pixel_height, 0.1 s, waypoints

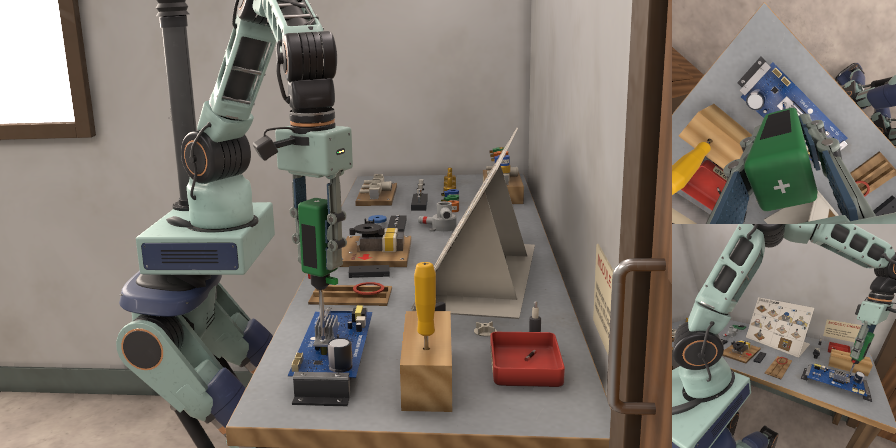R -42 358 1108, 0 100 1, -78 -1 62, 41. Base. Camera 556, -1 28 96, 100 5 0

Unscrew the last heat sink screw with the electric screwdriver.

R319253192500500500491 B500500500
